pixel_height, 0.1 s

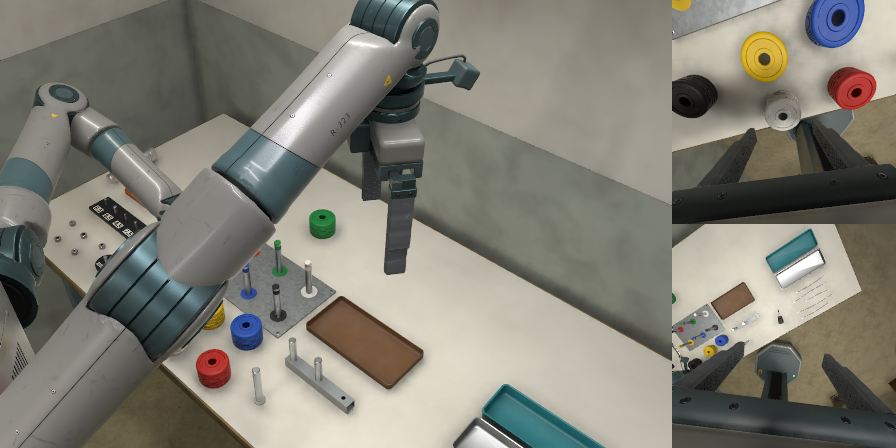R 58 541 621, 0 100 0, 16 0 -99, 128. L -365 1086 948, -23 96 -18, 63 1 -77, 92. Camera 1183, 0 66 76, 100 0 0

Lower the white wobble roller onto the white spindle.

R381224642500500500500 L166321079499496502500
